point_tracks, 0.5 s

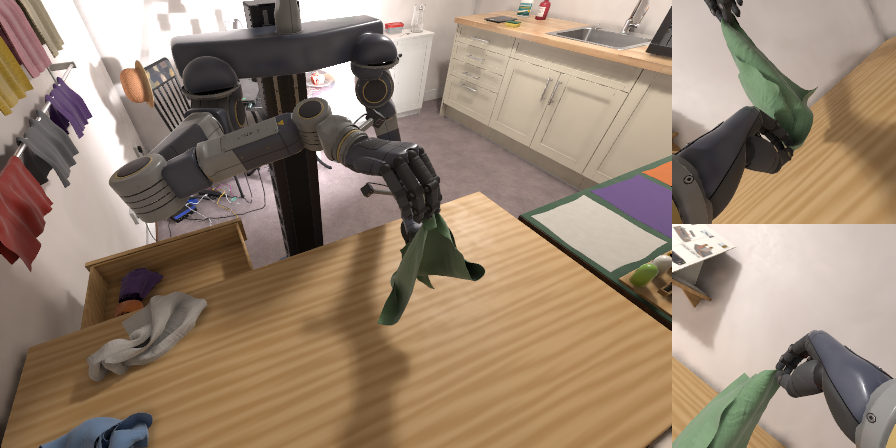R 132 -23 458, 51 86 6, 45 -20 -87, 0, tips 16 43 122, 21 56 125, 4 55 124, -13 52 122, -28 54 109. L 176 91 696, 7 99 14, -5 -13 99, 0, tips 16 -42 123, 21 -55 125, 4 -54 124, -13 -51 122, -28 -53 109. Base. Camera 1449, -3 -74 -67
0: (384.3, 135.6, 0.451)
1: (420.5, 209.2, 0.467)
2: (430.0, 205.8, 0.449)
3: (0.016, 0.043, 0.122)
4: (0.021, 0.056, 0.125)
5: (0.004, 0.055, 0.124)
6: (-0.013, 0.052, 0.122)
7: (-0.028, 0.054, 0.109)
10: (412.6, 210.2, 0.680)
11: (413.0, 262.7, 0.706)
12: (415.7, 265.1, 0.686)
13: (0.016, -0.042, 0.123)
14: (0.021, -0.055, 0.125)
15: (0.004, -0.054, 0.124)
16: (-0.013, -0.051, 0.122)
17: (-0.028, -0.053, 0.109)
base: (0.000, 0.000, 0.000)

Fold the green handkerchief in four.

0: (381.5, 130.2, 0.452)
1: (418.9, 203.6, 0.465)
2: (428.3, 199.7, 0.448)
3: (0.016, 0.048, 0.120)
4: (0.020, 0.051, 0.123)
5: (0.004, 0.054, 0.124)
6: (-0.013, 0.053, 0.122)
7: (-0.028, 0.053, 0.109)
10: (412.1, 215.0, 0.680)
11: (412.6, 267.6, 0.705)
12: (415.3, 270.0, 0.685)
13: (0.016, -0.047, 0.121)
14: (0.021, -0.050, 0.123)
16: (-0.013, -0.052, 0.122)
